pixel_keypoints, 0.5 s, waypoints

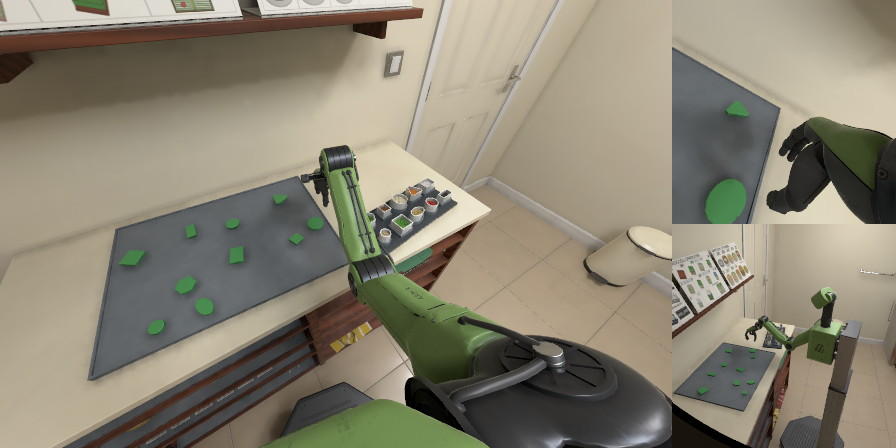R -44 -92 747, -1 67 74, -29 -71 64, 52, tips 15 13 124, 24 80 126, 6 80 125, -10 40 66. Base. Head -18 48. Camera 592, 0 -67 -74

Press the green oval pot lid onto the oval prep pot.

R484411500489469495482447504t500499500i500500500m500500500r500500499 B420490652 E501500
